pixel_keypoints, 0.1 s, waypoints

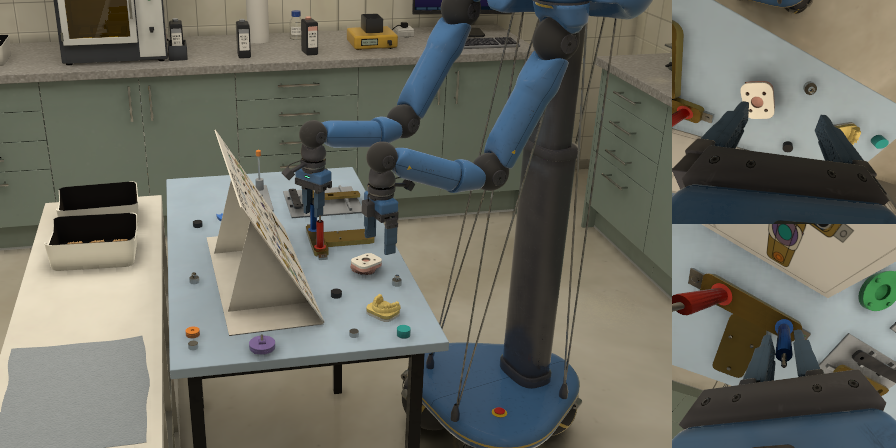R -63 -39 2421, -1 91 42, -78 -27 57, 29. L 110 42 2173, 0 91 42, 43 38 -82, 94. Base. Camera 1065, 0 -91 -42

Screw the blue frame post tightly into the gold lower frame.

R476418500482480501471476499 L544458500 B500500500
